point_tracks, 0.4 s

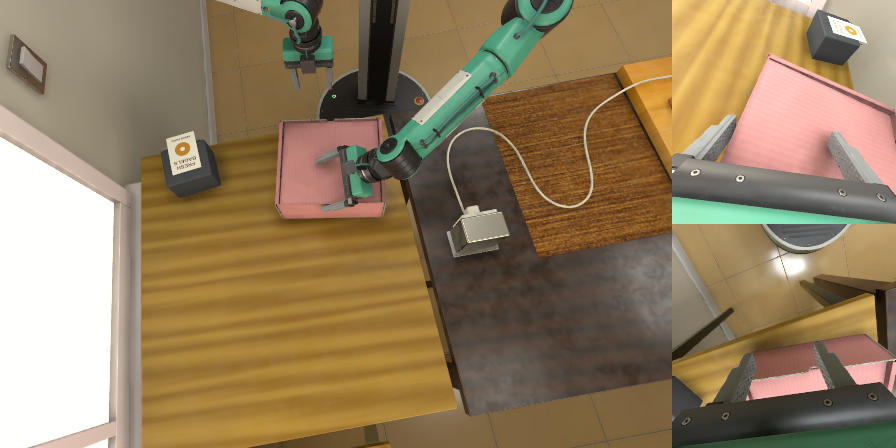R -57 -352 910, 5 38 92, 100 -2 -5, 70. L -28 -97 878, -76 19 62, -13 -98 15, 110. Base. Camera 1782, -5 -31 -95
0: (306.2, 42.6, 0.799)
1: (294.3, 83.4, 0.912)
2: (330.1, 82.1, 0.908)
10: (363.4, 168.9, 0.803)
11: (320.1, 157.4, 0.887)
12: (326.7, 209.2, 0.868)
base: (0.000, 0.000, 0.000)

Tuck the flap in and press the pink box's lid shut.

0: (285.5, 41.6, 0.813)
1: (276.5, 90.4, 0.911)
2: (310.3, 84.7, 0.916)
10: (366.3, 166.9, 0.780)
11: (321.5, 155.8, 0.865)
12: (328.7, 208.9, 0.845)
